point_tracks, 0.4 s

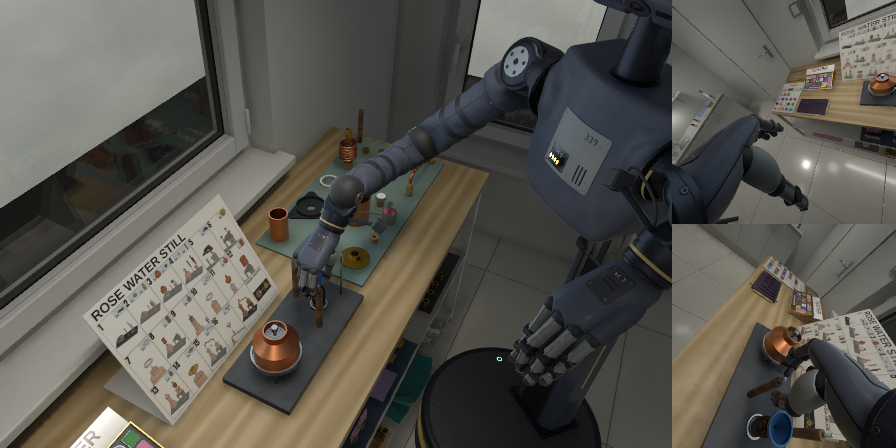R -39 138 1234, -4 77 64, -62 48 -62, 27, tips 15 26 124, 23 68 125, 7 68 125, -10 41 65, -21 39 59. L 272 147 679, -1 74 67, 94 -21 26, 96, tips 15 12 123, 21 -106 124, 4 -106 125, -13 -107 122, -28 -104 102. Base. Camera 1077, 2 -75 -66
0: (318.5, 245.6, 1.157)
1: (324.1, 280.0, 1.249)
2: (310.5, 291.8, 1.220)
3: (0.015, 0.026, 0.124)
4: (0.023, 0.068, 0.125)
5: (0.007, 0.068, 0.125)
6: (-0.010, 0.041, 0.065)
7: (-0.021, 0.039, 0.059)
10: (590.8, 276.9, 0.599)
11: (598.6, 331.7, 0.694)
12: (518.2, 357.4, 0.664)
13: (0.015, 0.012, 0.123)
14: (0.021, -0.106, 0.124)
15: (0.004, -0.106, 0.125)
16: (-0.013, -0.107, 0.122)
17: (-0.028, -0.104, 0.102)
base: (0.000, 0.000, 0.000)

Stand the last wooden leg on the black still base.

0: (320.0, 210.5, 1.159)
1: (327.1, 248.3, 1.249)
2: (310.4, 257.3, 1.225)
5: (0.006, 0.068, 0.125)
6: (-0.010, 0.040, 0.066)
10: (590.9, 276.7, 0.599)
11: (598.7, 331.6, 0.694)
12: (518.3, 357.3, 0.664)
